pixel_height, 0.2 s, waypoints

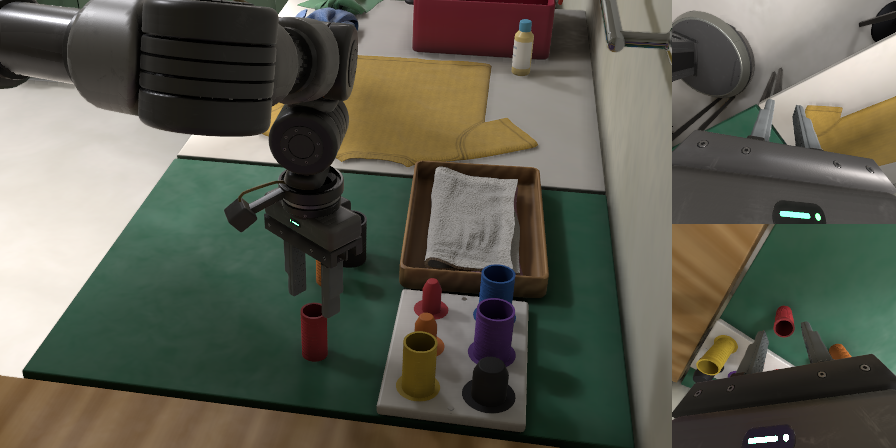R -30 629 857, 0 100 0, -68 0 73, 47. L -285 534 1482, 0 100 0, 79 0 61, 27. Camera 716, 0 53 85, 100 1 0

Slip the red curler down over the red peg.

R313302075 L166025182
